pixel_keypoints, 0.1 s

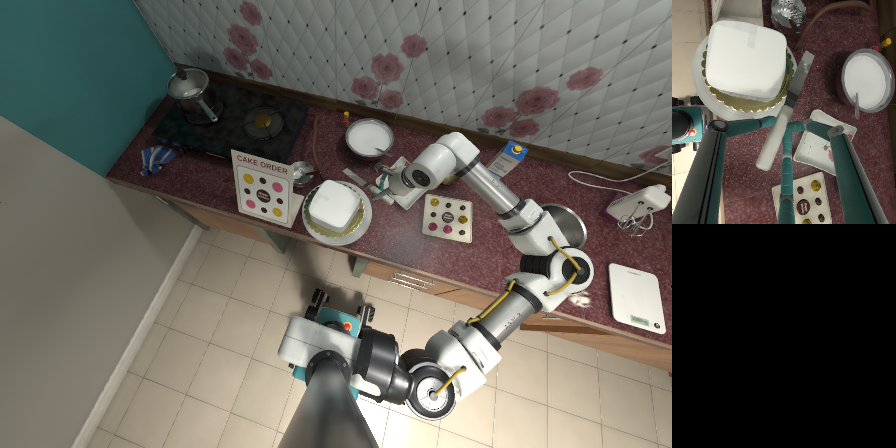R 152 -112 837, -22 5 97, 78 -60 20, 11, tips 0 -19 199, 4 8 199, -2 8 198. Base. Camera 960, -1 -36 -93

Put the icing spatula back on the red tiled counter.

R544420517522437515546424519t500548477i452467464m546467464 B500500500
